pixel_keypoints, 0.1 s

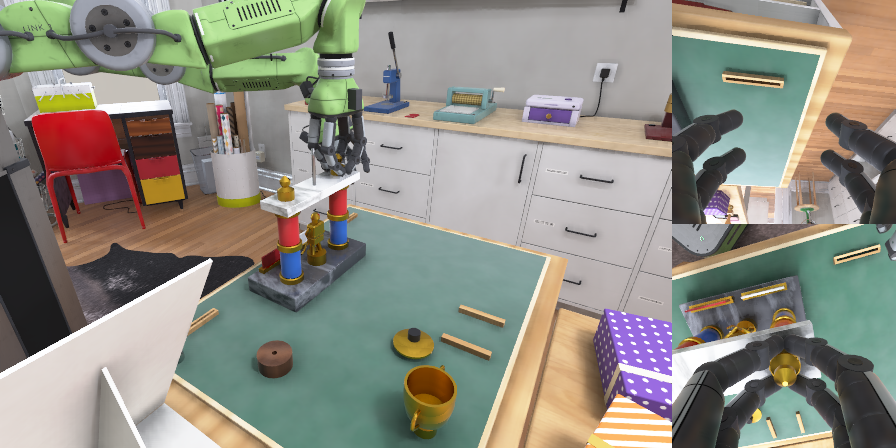R 2 -106 708, 1 89 45, 73 -31 61, 0, tips 19 -7 147, 18 7 147, -18 9 147, -18 -8 147. L 38 -117 933, 39 89 22, 46 -40 79, 68, tips 18 42 146, 18 -42 146, -18 -42 147, -18 42 146. Base. Camera 424, -1 -90 -45

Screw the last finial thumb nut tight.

R500307500496413500504409500t500512493i500480489m500477489r500519490 L495353499523417500507434500t500500500i500500500r500500500 B500500500
